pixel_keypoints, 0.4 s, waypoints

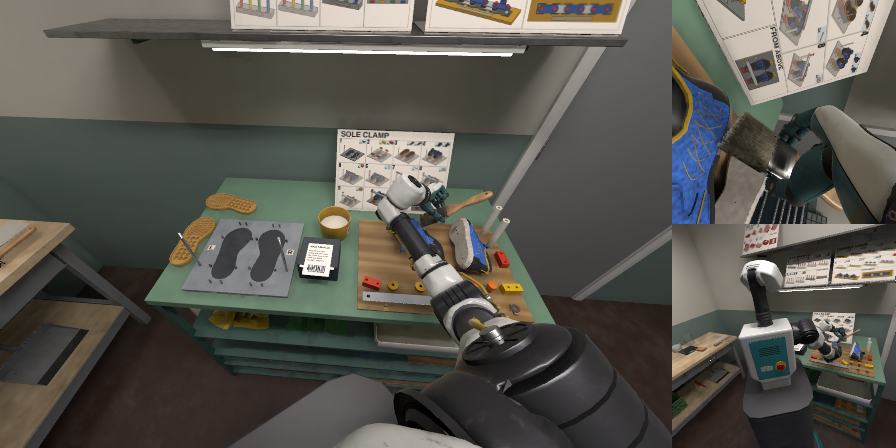R 335 -38 792, 72 59 36, 23 -70 68, 45, tips 15 16 124, 23 76 125, 7 76 126, -10 43 56, -22 42 51. Base. Head -30 45. Camera 670, 0 -70 -71

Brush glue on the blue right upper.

R587456467610502477608485467t502531492i499484497m499484496r500500500l500500500 B500500500 E501500
